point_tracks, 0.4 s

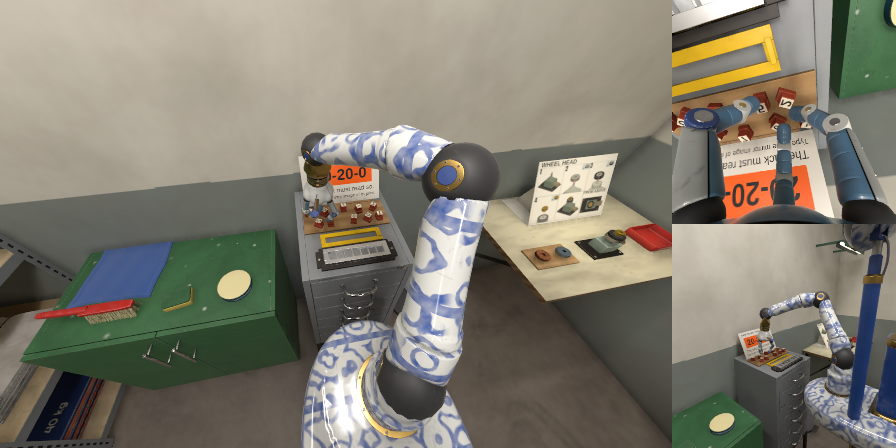R -55 -38 739, -4 55 83, -84 -47 27, 30, tips 0 -39 147, 13 8 147, -13 8 147. Base. Head -10 48. Camera 604, 0 -68 -74
0: (317.4, 186.5, 0.639)
1: (324.7, 215.1, 0.732)
2: (312.2, 208.1, 0.746)
3: (0.000, -0.039, 0.147)
4: (0.013, 0.008, 0.147)
5: (-0.013, 0.008, 0.147)
base: (0.000, 0.000, 0.000)
head: (-0.180, 0.830)

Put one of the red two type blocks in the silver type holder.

0: (311.5, 185.3, 0.677)
1: (320.7, 215.2, 0.760)
2: (307.2, 211.2, 0.772)
4: (0.013, 0.007, 0.147)
5: (-0.013, 0.007, 0.147)
